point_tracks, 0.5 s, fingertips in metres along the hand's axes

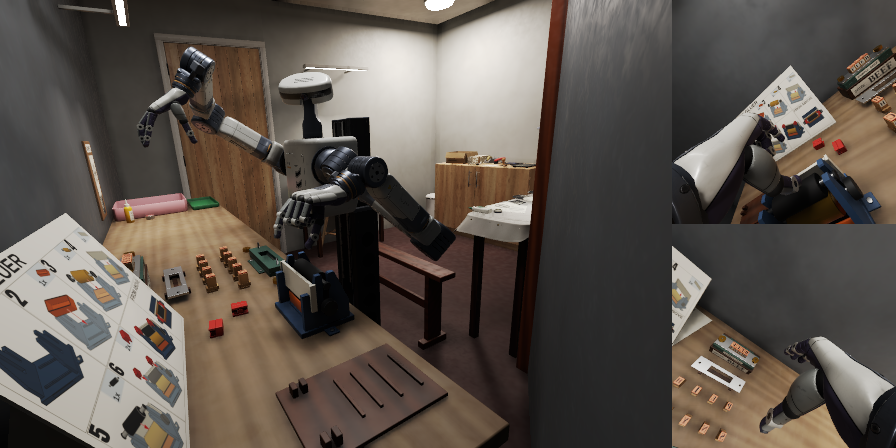R -449 -226 886, 6 96 26, -86 18 -47, 96, tips 15 -12 123, 21 106 124, 4 106 125, -13 107 122, -28 104 102. L -87 29 691, -35 94 -4, 80 32 51, 39, tips 15 -10 125, 15 -85 126, 6 -44 74, -10 -40 66, -22 -39 60. Base. Camera 370, -6 -96 -26
0: (160.3, 92.5, 0.855)
1: (192.1, 138.4, 0.913)
2: (144.9, 141.1, 0.859)
3 thumb: (0.015, -0.012, 0.123)
4 index: (0.021, 0.106, 0.124)
5 middle: (0.004, 0.106, 0.125)
6 ring: (-0.013, 0.107, 0.122)
7 little: (-0.028, 0.104, 0.102)
10: (313.5, 183.8, 0.696)
11: (305.5, 240.7, 0.706)
12: (281.4, 232.4, 0.676)
13 thumb: (0.015, -0.010, 0.125)
14 index: (0.015, -0.085, 0.126)
15 middle: (0.006, -0.044, 0.074)
16 ring: (-0.010, -0.040, 0.066)
17 little: (-0.022, -0.039, 0.060)
base: (0.000, 0.000, 0.000)

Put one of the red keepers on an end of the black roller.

0: (160.1, 92.5, 0.855)
1: (192.0, 138.4, 0.913)
2: (144.7, 141.2, 0.859)
10: (256.0, 200.2, 0.697)
11: (266.3, 255.8, 0.714)
12: (241.9, 256.4, 0.691)
13 thumb: (0.015, -0.012, 0.125)
14 index: (0.015, -0.082, 0.126)
15 middle: (0.006, -0.044, 0.075)
17 little: (-0.021, -0.039, 0.060)
